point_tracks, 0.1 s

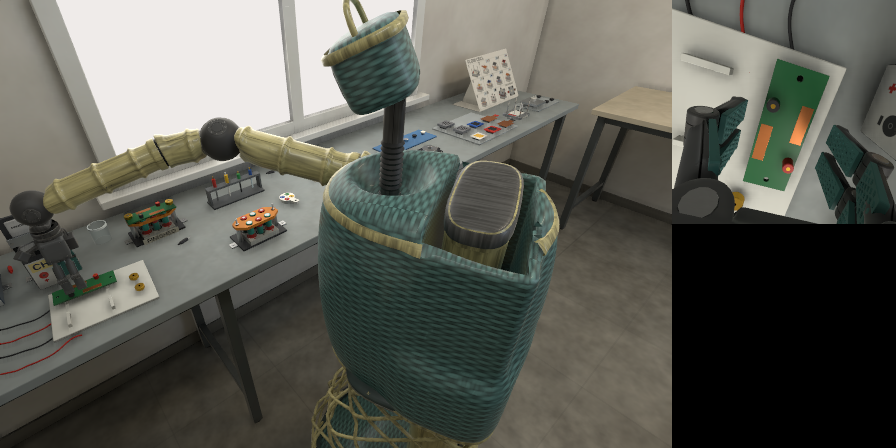R -733 150 1073, 3 82 58, -58 -46 67, 80. Base. Camera 1637, -3 -82 -58
0: (52.4, 242.8, 1.004)
1: (74.1, 286.9, 1.039)
2: (69.7, 267.2, 1.107)
base: (0.000, 0.000, 0.000)

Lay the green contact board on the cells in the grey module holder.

0: (52.9, 242.4, 1.006)
1: (74.5, 286.4, 1.041)
2: (70.2, 266.7, 1.108)
